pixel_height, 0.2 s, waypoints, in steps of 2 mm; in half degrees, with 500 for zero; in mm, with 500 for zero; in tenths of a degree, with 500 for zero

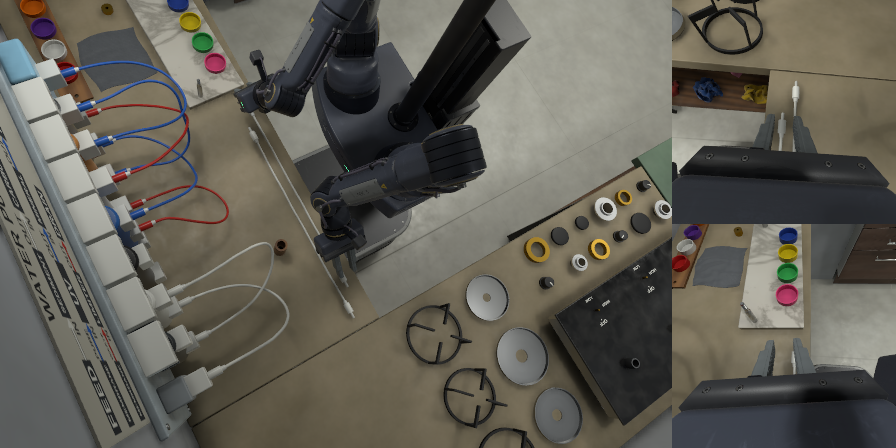R -26 1106 666, -40 76 51, 80 2 61, 26. L 241 1147 226, 31 77 -56, -87 0 -49, 26. Base. Camera 2087, 18 94 28, 98 -18 0

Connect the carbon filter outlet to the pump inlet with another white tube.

R250095474501512498500 B500500500
